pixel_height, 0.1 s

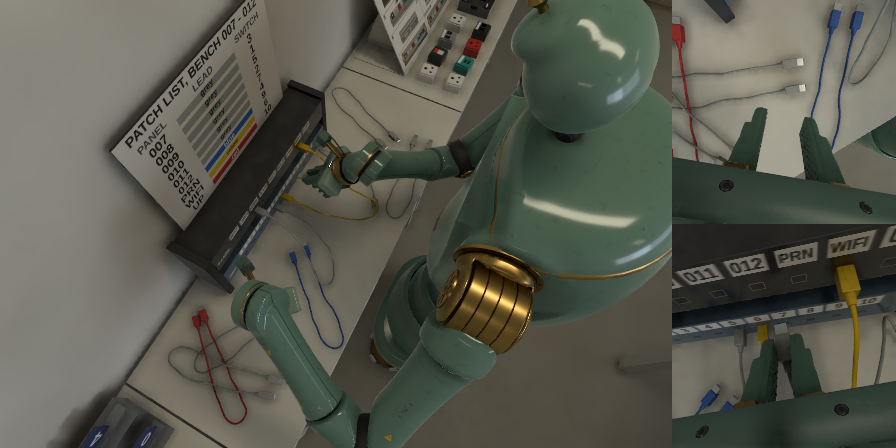R -78 842 504, -65 71 29, 40 0 91, 14. L -143 823 182, -7 97 22, 96 1 29, 33. Base. Camera 998, -2 91 41, 100 2 0

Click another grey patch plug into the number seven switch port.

R308185116500508500486 L273305176
